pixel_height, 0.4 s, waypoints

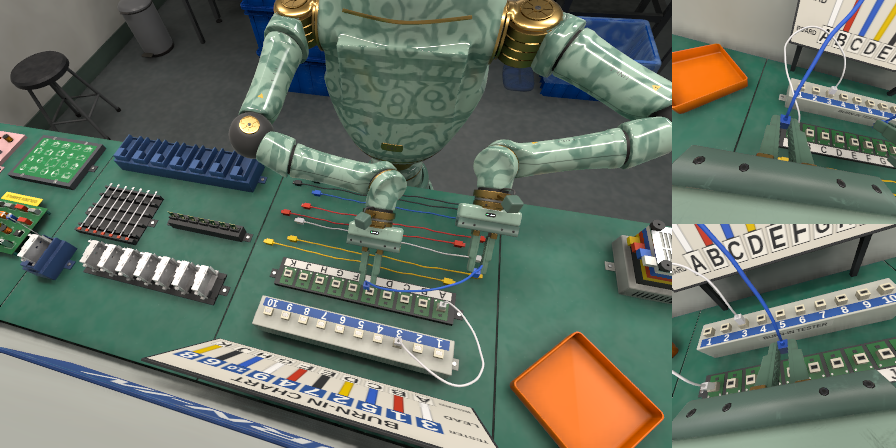R 6 705 278, -20 59 -78, -96 2 26, 13. L 226 666 283, -21 58 -79, -97 0 26, 13. Base. Camera 818, -8 86 51, 100 9 0

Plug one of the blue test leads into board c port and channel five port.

R359316109500499501487 L477265156500500500487 B500500500
